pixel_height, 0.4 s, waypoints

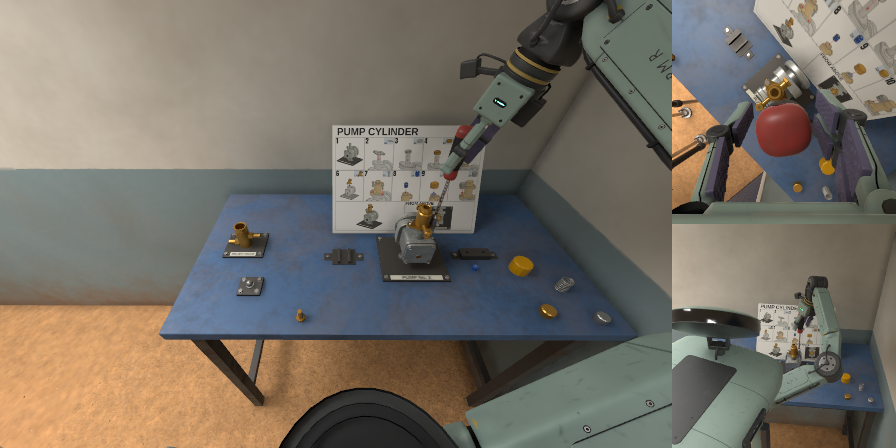R 229 231 427, -24 95 20, 66 0 75, 62. Base. Camera 533, 0 69 73, 100 0 0

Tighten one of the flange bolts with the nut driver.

R456157302477500472485 B500500500
